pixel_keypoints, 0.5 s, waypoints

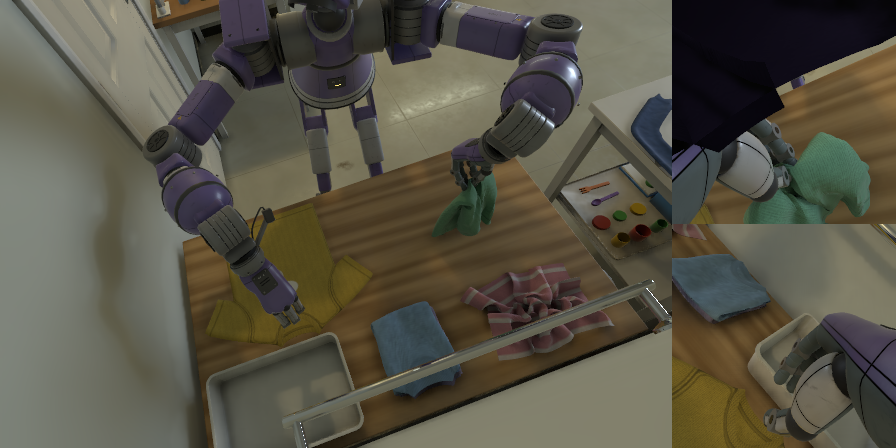R -97 165 776, 12 49 86, 62 64 -45, 26, tips 15 26 124, 21 68 126, 4 67 126, -12 68 121. L 300 -93 797, 24 64 73, 50 57 -66, 0, tips 11 -46 121, 23 -52 125, 4 -57 127, -13 -49 122. Base. Camera 872, -11 -49 -86

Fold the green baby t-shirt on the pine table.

R438586500t500500500i500500500m500500500r500500500 L637368463638435477630429475t507476487i497517492m500513493r500500500 B500500500
